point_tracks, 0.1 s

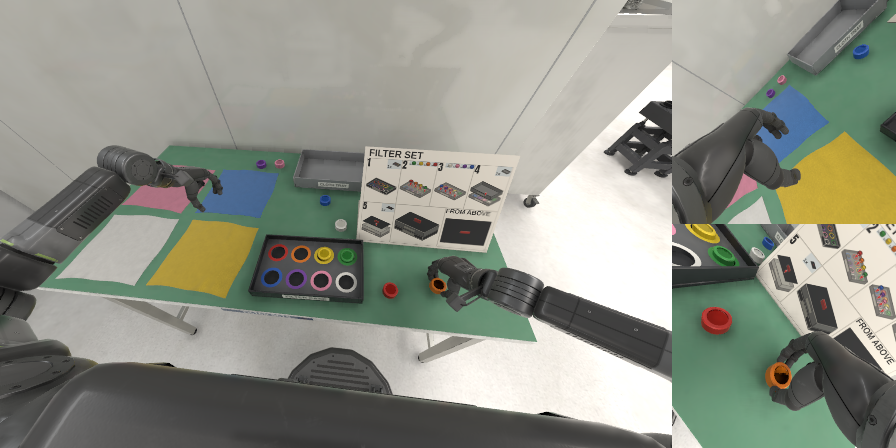R 290 169 630, 1 61 79, -28 -76 59, 36, tips 15 20 124, 24 71 125, 7 71 125, -10 42 56, -22 42 51. L -377 -75 668, 1 62 79, -27 76 -59, 58, tips 15 -10 125, 24 -83 125, 7 -84 125, -10 -40 66, -21 -39 59. Base. Head 6 52. Camera 632, 0 -61 -79
0: (455.9, 263.2, 0.535)
1: (443.5, 292.4, 0.614)
2: (432.6, 274.3, 0.646)
3: (0.015, 0.020, 0.124)
4: (0.024, 0.071, 0.125)
5: (0.007, 0.071, 0.125)
6: (-0.010, 0.042, 0.056)
7: (-0.022, 0.042, 0.051)
10: (187.4, 165.0, 0.573)
11: (200.3, 207.4, 0.645)
12: (216.2, 189.2, 0.691)
13: (0.015, -0.010, 0.125)
14: (0.024, -0.083, 0.125)
15: (0.007, -0.084, 0.125)
16: (-0.010, -0.040, 0.066)
17: (-0.021, -0.039, 0.059)
base: (0.000, 0.000, 0.000)
head: (0.105, 0.906)

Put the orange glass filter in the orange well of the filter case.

0: (459.8, 257.2, 0.513)
1: (444.7, 285.7, 0.596)
2: (436.4, 272.2, 0.620)
3: (0.017, 0.035, 0.121)
4: (0.023, 0.063, 0.123)
5: (0.006, 0.063, 0.123)
6: (-0.010, 0.043, 0.056)
7: (-0.021, 0.041, 0.052)
15: (0.007, -0.083, 0.125)
head: (0.107, 0.905)
